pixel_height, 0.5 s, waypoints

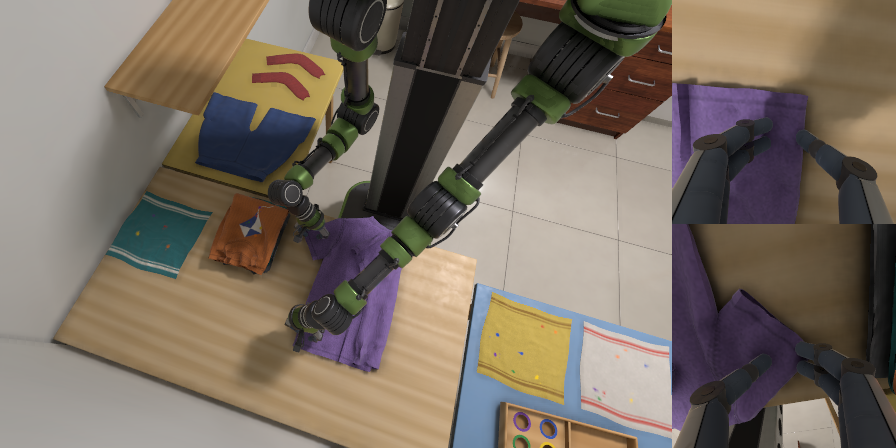R -63 1050 428, 1 100 0, -91 0 41, 26, tips 0 -22 146, 12 21 146, -12 21 147. L -77 1049 115, -5 98 -17, -95 0 30, 25, tips 0 22 146, 12 -21 147, -12 -21 147. Base. Camera 1081, 1 91 40, 100 -1 0

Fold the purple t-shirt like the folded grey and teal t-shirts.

R312234021500500501499t500500500i500500500m500500500 L305332019500500500501t500500500i500499500m500500501 B500500500
